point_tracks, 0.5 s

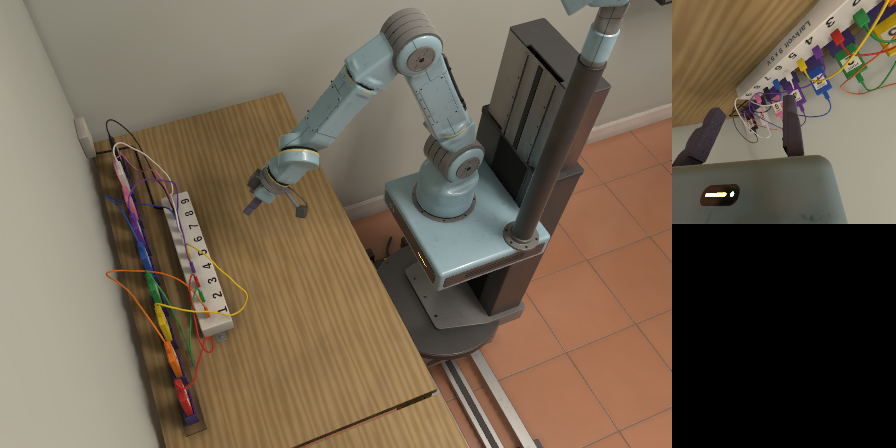R -196 -35 1451, -61 60 52, -7 61 -79, 72. Base. Camera 1303, 0 -60 -80
0: (278.5, 173.7, 1.389)
1: (252.0, 195.7, 1.487)
2: (244.8, 219.7, 1.415)
base: (0.000, 0.000, 0.000)

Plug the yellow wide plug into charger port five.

0: (282.2, 173.5, 1.388)
1: (252.4, 192.4, 1.484)
2: (259.0, 223.3, 1.431)
